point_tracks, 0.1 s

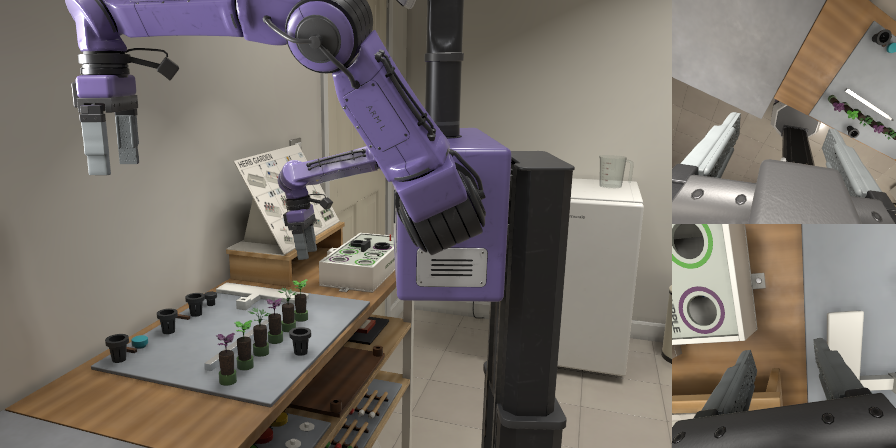R -80 75 1739, 16 96 21, -27 25 -93, 64. L -324 -92 917, 1 97 24, 7 -24 97, 94. Base. Camera 613, -1 -97 -24
0: (298.6, 208.1, 1.714)
1: (310.7, 245.7, 1.778)
2: (301.2, 254.4, 1.700)
10: (105.7, 76.0, 0.888)
11: (129.1, 154.8, 0.972)
12: (96.8, 166.2, 0.862)
base: (0.000, 0.000, 0.000)

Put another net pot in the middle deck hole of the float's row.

0: (275.1, 214.6, 1.653)
1: (285.5, 253.6, 1.719)
2: (276.1, 262.8, 1.639)
10: (105.5, 76.1, 0.888)
11: (129.0, 154.9, 0.972)
12: (96.7, 166.3, 0.862)
